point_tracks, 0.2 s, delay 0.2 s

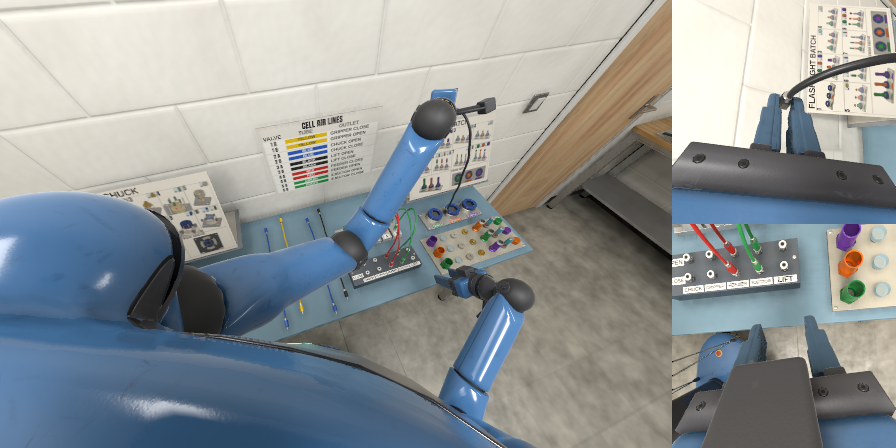R 359 172 734, -23 4 97, 92 -32 23, 45. L 288 -303 586, 47 -49 73, 6 85 53, 12. Base. Head 22 55. Camera 1733, 0 -57 -82
0: (475.1, 283.7, 0.617)
1: (436.4, 279.1, 0.727)
2: (452.5, 271.6, 0.742)
10: (438.7, 113.4, 0.499)
11: (443.7, 114.2, 0.595)
12: (446.1, 100.3, 0.578)
base: (0.000, 0.000, 0.000)
head: (0.383, 0.959)

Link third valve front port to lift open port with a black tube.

0: (475.1, 283.7, 0.617)
1: (436.4, 279.1, 0.727)
2: (452.5, 271.7, 0.741)
10: (433.8, 143.7, 0.514)
11: (443.2, 143.6, 0.608)
12: (442.8, 135.7, 0.602)
head: (0.382, 0.959)
